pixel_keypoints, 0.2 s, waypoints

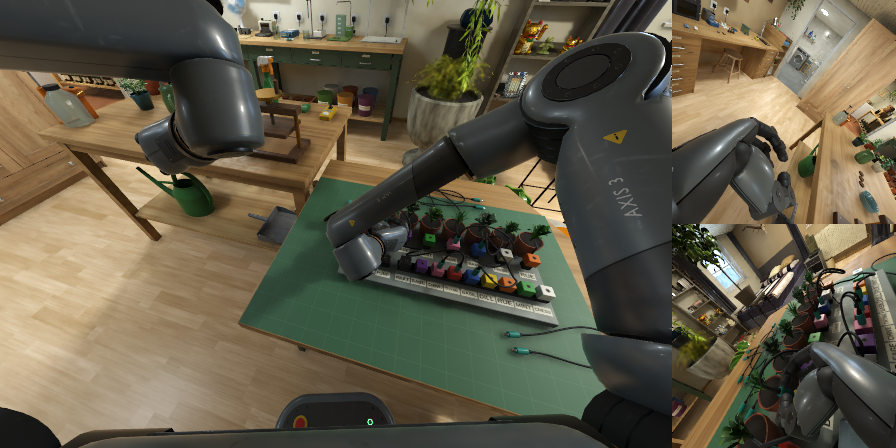R 133 -11 614, -7 -42 90, 97 19 17, 0, tips 15 36 107, 25 56 110, 6 45 64, -14 43 57. L -254 -150 386, -21 -39 90, 90 -43 3, 5, tips 17 -31 108, 25 -61 109, 6 -44 75, -13 -40 66. Base. Head -1 47. Camera 527, 0 -68 -74

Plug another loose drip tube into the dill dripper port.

R561524491543490493553494495t505515492i499484489m500500500r500500500 L316375500358365500347372500t500500500i501500500m500500500r500500500 B500500500
